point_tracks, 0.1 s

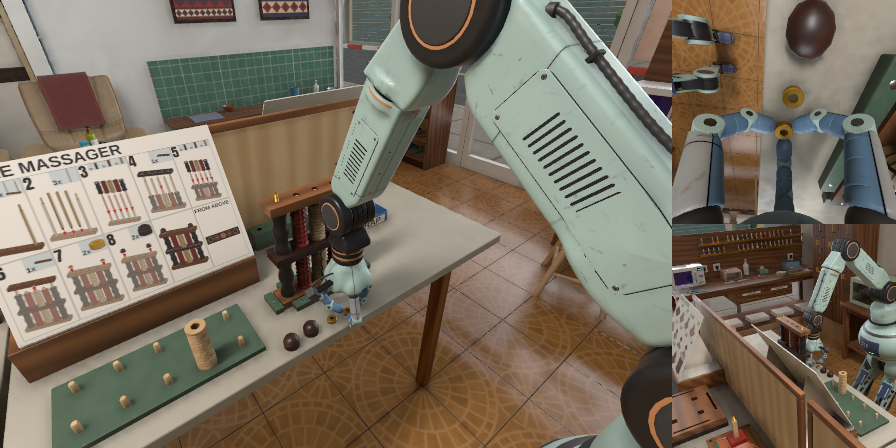R 26 189 722, 3 85 52, -24 -50 83, 21, tips 0 -19 131, 16 9 131, -16 9 131. Base. Camera 1360, -2 -85 -53
0: (346.8, 268.2, 0.660)
1: (349.9, 319.9, 0.705)
2: (344.7, 305.8, 0.740)
3: (0.000, -0.019, 0.131)
4: (0.016, 0.009, 0.131)
5: (-0.016, 0.009, 0.131)
base: (0.000, 0.000, 0.000)

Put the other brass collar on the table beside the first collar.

0: (346.9, 268.1, 0.660)
1: (350.2, 320.6, 0.703)
2: (344.5, 305.0, 0.741)
3: (0.000, -0.021, 0.131)
4: (0.018, 0.010, 0.131)
5: (-0.018, 0.010, 0.131)
